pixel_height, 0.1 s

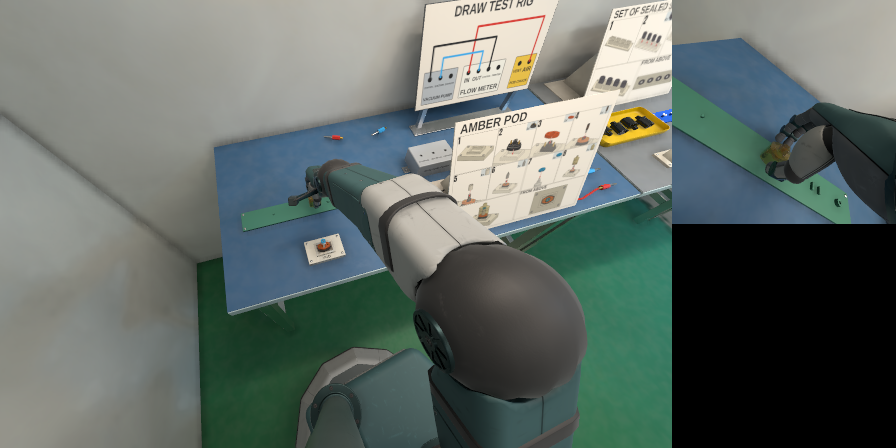R -60 585 418, -10 99 -1, -23 -1 97, 33, tips 15 23 124, 24 70 126, 6 71 125. Base. Head 64 60. Camera 625, 0 87 49, 100 0 0

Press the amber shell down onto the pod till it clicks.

R314196040500500500490t500505500i500494500m500495500 B500500500 E499500
